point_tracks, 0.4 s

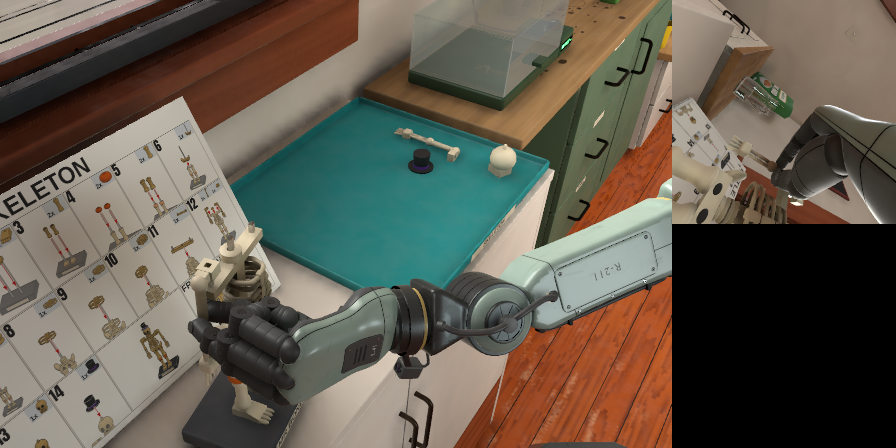R -114 92 631, -92 -31 25, -38 49 -79, 0, tips 20 43 149, 22 66 151, 8 53 79, -13 51 70. Camera 694, 0 -78 -63
0: (330.7, 367.7, 0.601)
1: (218.1, 315.0, 0.639)
2: (207.0, 328.0, 0.623)
3: (0.020, 0.043, 0.149)
4: (0.022, 0.066, 0.151)
5: (0.008, 0.053, 0.079)
6: (-0.013, 0.051, 0.070)

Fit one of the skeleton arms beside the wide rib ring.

0: (330.3, 372.0, 0.606)
1: (218.7, 319.4, 0.644)
2: (207.6, 332.3, 0.628)
3: (0.021, 0.050, 0.147)
4: (0.023, 0.060, 0.149)
5: (0.008, 0.053, 0.078)
